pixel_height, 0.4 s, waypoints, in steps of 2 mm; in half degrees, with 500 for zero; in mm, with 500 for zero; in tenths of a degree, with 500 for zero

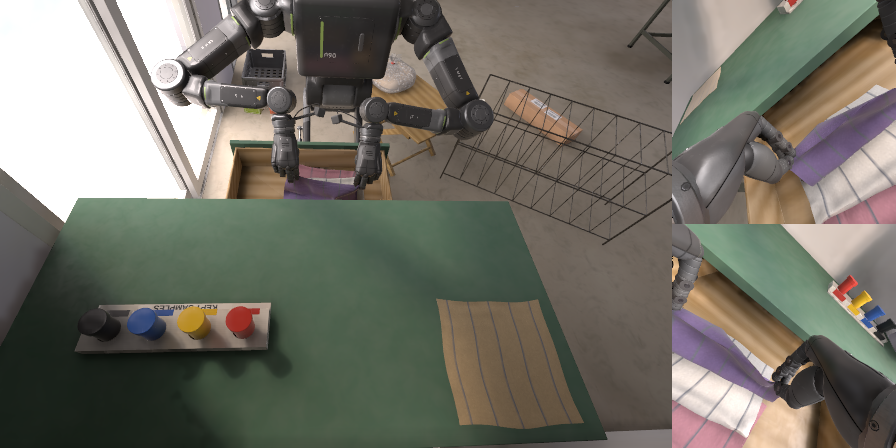R -86 736 652, 2 100 -1, 10 -1 -100, 0, tips 14 35 123, 24 45 124, 6 48 124, -10 43 55, -22 42 51. L 116 752 650, -2 100 -1, 4 1 100, 0, tips 15 -38 123, 24 -45 124, 6 -48 123, -10 -43 56, -22 -42 50. Base. Camera 1529, 5 83 55, 100 -6 0

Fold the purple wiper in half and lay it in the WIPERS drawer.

R294176379500500500500t502511496i498495498m499497499r500500500l500500500 L356181376500500500501t501493498i497505497m500502499r500500500l500500500 B500500500
